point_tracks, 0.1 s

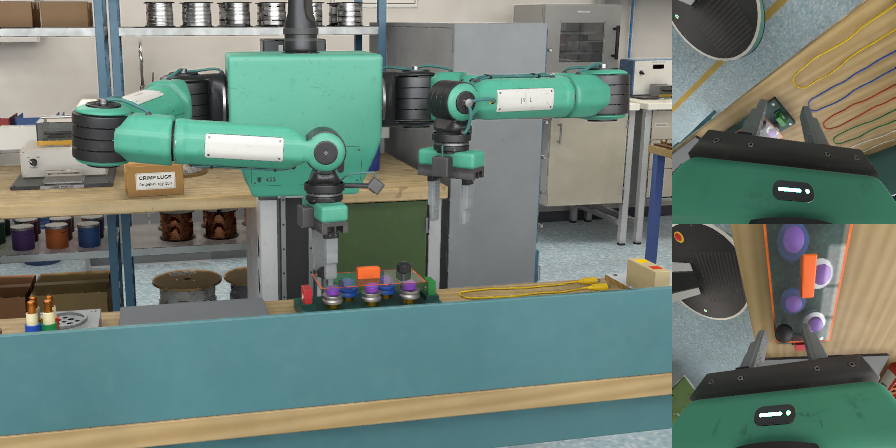R -20 76 1538, 0 97 23, 34 21 -92, 50. L 207 -15 1605, 0 97 22, 83 12 -54, 50. Base. Camera 500, 0 -97 -23
0: (323.4, 199.3, 1.511)
1: (317.4, 261.5, 1.570)
2: (330.5, 271.8, 1.506)
10: (450.3, 149.2, 1.578)
11: (465.9, 216.9, 1.586)
12: (431.2, 212.3, 1.624)
base: (0.000, 0.000, 0.000)

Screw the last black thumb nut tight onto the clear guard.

0: (323.1, 188.0, 1.506)
1: (316.8, 250.7, 1.566)
2: (330.5, 260.6, 1.502)
10: (450.2, 149.1, 1.578)
11: (465.8, 216.8, 1.586)
12: (431.1, 212.2, 1.624)
